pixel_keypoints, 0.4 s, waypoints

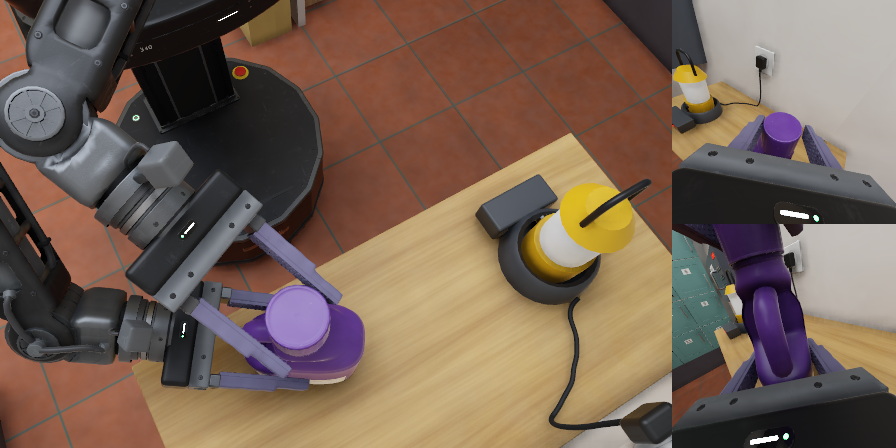R -41 138 609, 96 15 24, -6 93 -36, 73. L -31 90 470, 72 65 24, -57 76 -31, 65. Camera 687, 3 -37 -93

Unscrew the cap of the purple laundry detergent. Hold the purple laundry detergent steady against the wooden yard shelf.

R358663502467625500462734506 L369503510426710500497600497
